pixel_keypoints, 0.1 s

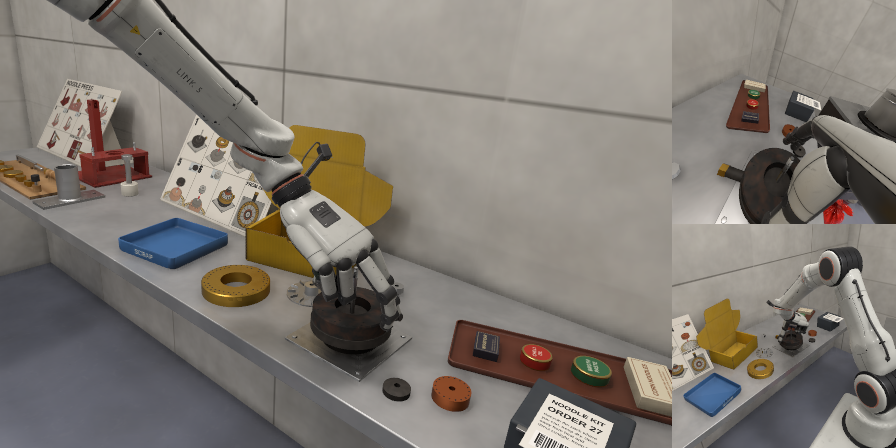R 28 121 806, 13 85 51, 71 28 -65, 136, tips 21 -16 175, 34 149 177, 9 149 178, -14 57 94, -31 56 84. Camera 1285, 7 -93 -36

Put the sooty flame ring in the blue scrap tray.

R506529506484591506550644506t500500500i500500500m500500500l500500500
